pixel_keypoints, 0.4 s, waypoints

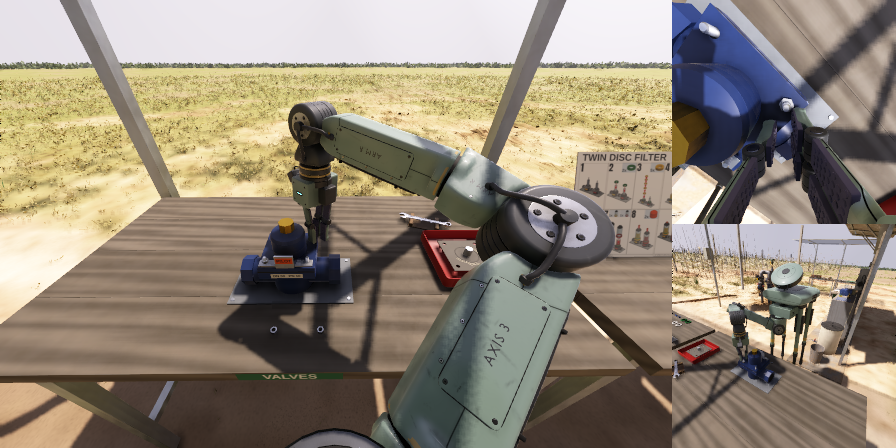R -47 23 539, -3 83 56, 70 -38 60, 15. Base. Camera 464, 0 -82 -58

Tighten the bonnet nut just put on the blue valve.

R473436528468508524479500523 B500500500
